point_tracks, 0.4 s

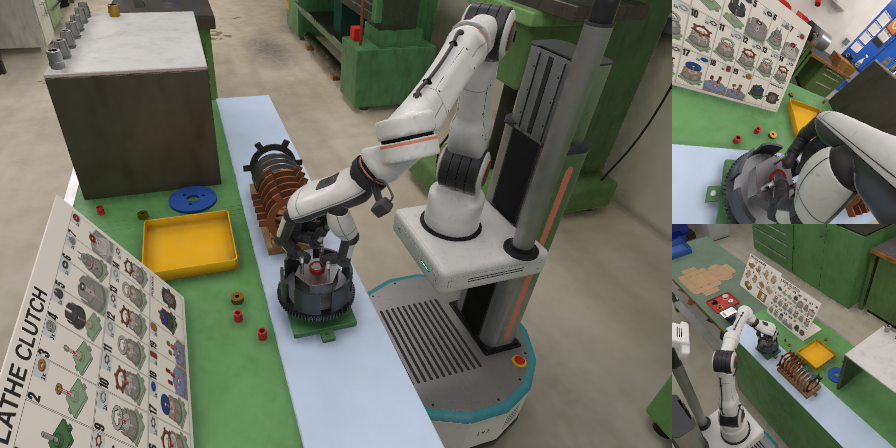R -36 71 849, -3 81 59, -97 -16 18, 7, tips 24 46 155, 25 86 157, 9 62 105, -14 57 94, -31 56 85. Base. Camera 1498, 4 -81 -59
0: (315.4, 207.5, 0.778)
1: (322.5, 263.5, 0.846)
2: (308.2, 260.9, 0.851)
3: (0.024, 0.046, 0.155)
4: (0.025, 0.086, 0.157)
5: (0.009, 0.062, 0.105)
6: (-0.014, 0.057, 0.094)
7: (-0.031, 0.056, 0.085)
base: (0.000, 0.000, 0.000)

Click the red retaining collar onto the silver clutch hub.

0: (315.4, 208.2, 0.779)
1: (320.7, 263.9, 0.848)
2: (310.1, 261.9, 0.851)
3: (0.026, 0.059, 0.149)
4: (0.028, 0.072, 0.150)
5: (0.009, 0.061, 0.101)
6: (-0.014, 0.057, 0.090)
7: (-0.030, 0.056, 0.080)
